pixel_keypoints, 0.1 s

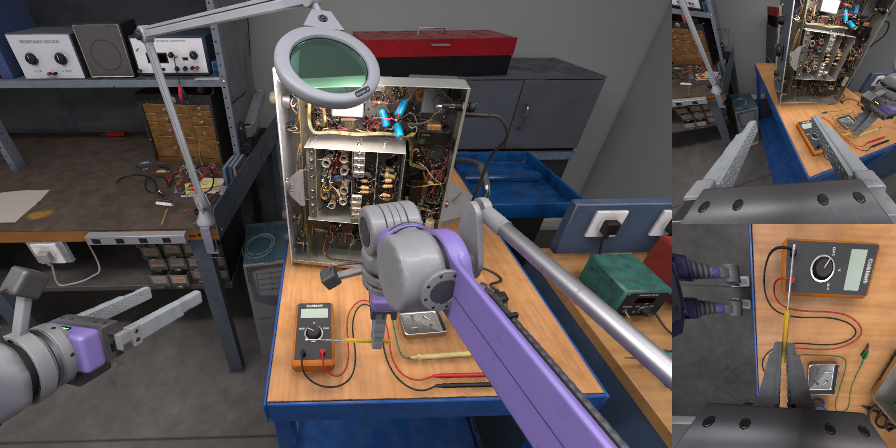R 71 199 602, 0 81 58, 2 -58 81, 6. L -233 101 473, 35 -20 92, 93 -1 -36, 80. Camera 1533, 0 -81 -58

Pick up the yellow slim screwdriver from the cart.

R547611495539688501543675490
